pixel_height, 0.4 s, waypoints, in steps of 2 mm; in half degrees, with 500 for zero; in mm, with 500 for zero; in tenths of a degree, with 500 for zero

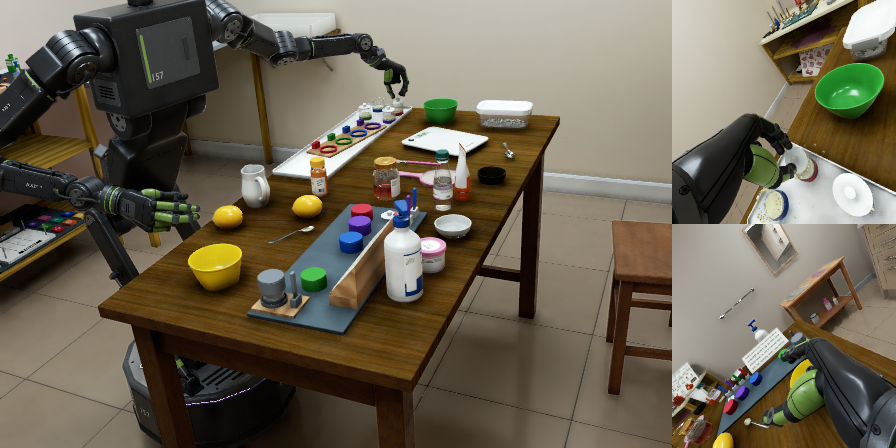R -371 601 1344, 88 26 39, 41 1 -91, 83, tips 15 -3 125, 24 95 127, 7 96 126, -10 40 66, -21 39 60. L 153 687 2333, 8 100 -2, -89 6 -44, 20, tips 15 -30 125, 24 -65 126, 6 -64 125, -10 -40 66, -22 -39 59. Base. Camera 1514, -4 45 89, 100 9 0

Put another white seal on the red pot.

R187203457500500500500t500500500i500505498m500500500r500500500l500500500 L396093413500500499497t501497500i500501500m500501500r500500499l501500500 B500500500
